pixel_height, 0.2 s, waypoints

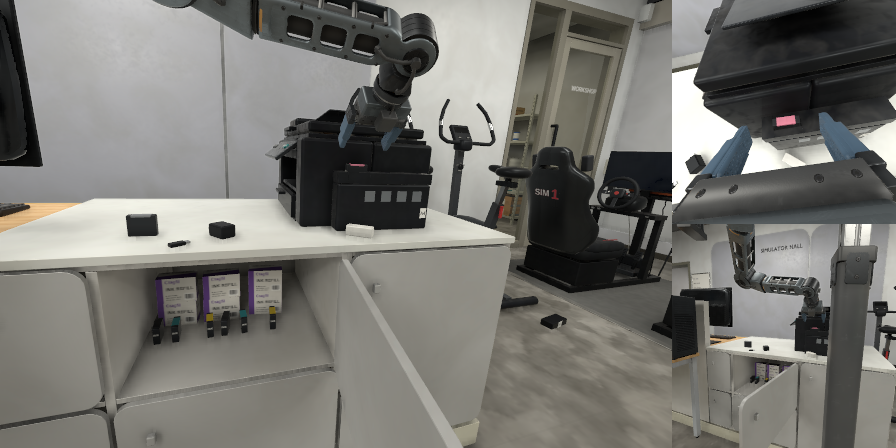R 63 -25 695, -23 64 73, 95 1 30, 94. Camera 480, 1 24 97, 100 -5 0

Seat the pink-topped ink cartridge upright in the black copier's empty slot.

R369130526500500500500
